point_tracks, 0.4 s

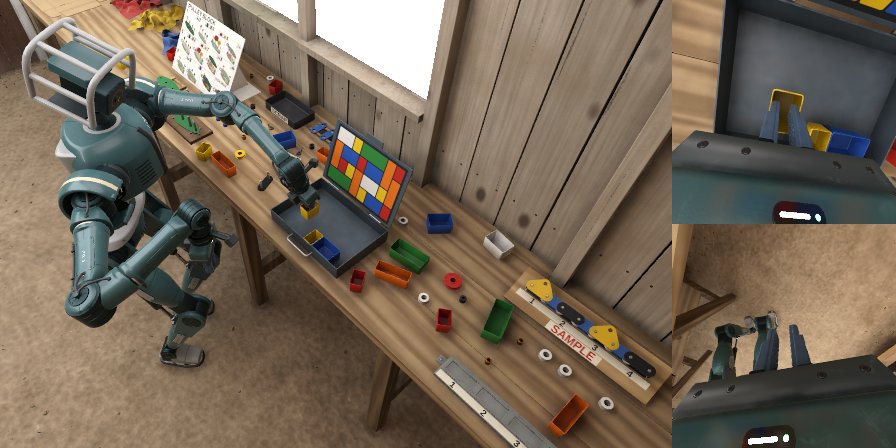R -341 111 1326, -1 65 76, -1 76 -65, 16. L -85 -60 1584, 21 46 86, 68 57 -47, 13. Base. Camera 1274, 1 -64 -77
0: (200.6, 236.2, 1.234)
1: (210.8, 258.5, 1.337)
2: (208.4, 269.4, 1.314)
10: (298.7, 185.0, 1.480)
11: (312.1, 207.4, 1.576)
12: (305.3, 201.7, 1.592)
base: (0.000, 0.000, 0.000)

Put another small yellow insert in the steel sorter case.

0: (200.6, 236.1, 1.234)
1: (210.8, 258.4, 1.338)
2: (208.4, 269.4, 1.314)
10: (299.3, 192.5, 1.505)
11: (312.7, 214.4, 1.600)
12: (305.4, 208.1, 1.617)
